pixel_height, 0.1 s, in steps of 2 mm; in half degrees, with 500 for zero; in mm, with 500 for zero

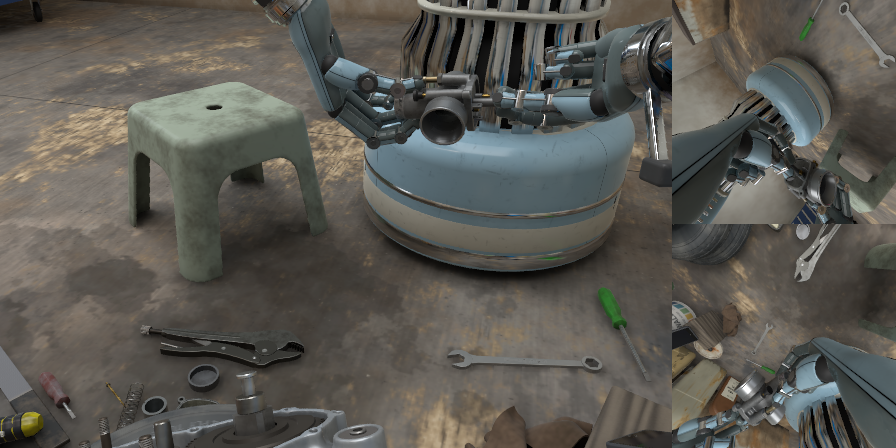R 85 221 648, 98 -1 -18, 4 98 17, 27, tips 17 71 126, 26 115 127, 7 114 127, -11 107 122, -28 110 106. L 185 208 601, -90 15 40, -43 -41 -81, 3, tips 16 -76 126, 25 -96 127, 7 -95 127, -9 -63 63, -21 -61 55. Camera 581, 0 52 86, 100 0 0

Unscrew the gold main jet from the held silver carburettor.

R409097180500500499485t501513497i498482497m500489497r500501500l500500500 L509101186500500500515t500505500i501489500m500488500r500500504l501500507
